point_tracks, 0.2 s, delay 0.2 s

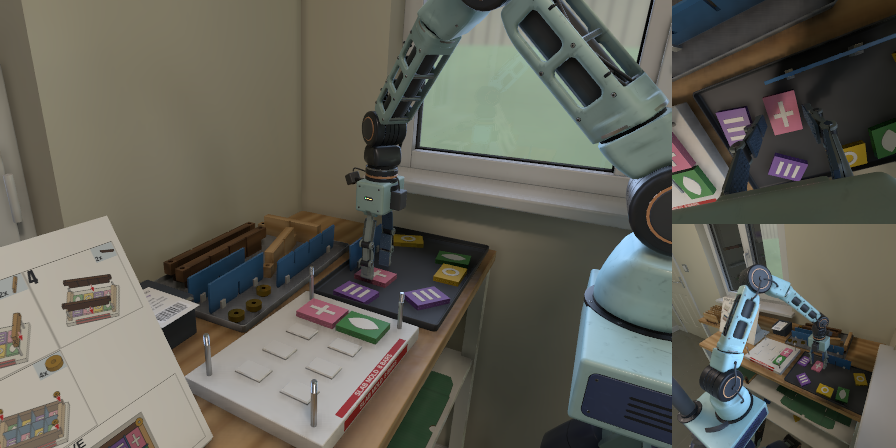R 85 81 986, -2 94 35, 55 -28 79, 65. Base. Camera 1237, 2 -94 -35
0: (378.6, 207.4, 0.944)
1: (365.6, 268.9, 0.952)
2: (385.0, 255.0, 1.019)
base: (0.000, 0.000, 0.000)

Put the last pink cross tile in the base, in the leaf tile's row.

0: (378.4, 213.4, 0.949)
1: (365.1, 274.4, 0.957)
2: (384.6, 260.5, 1.024)
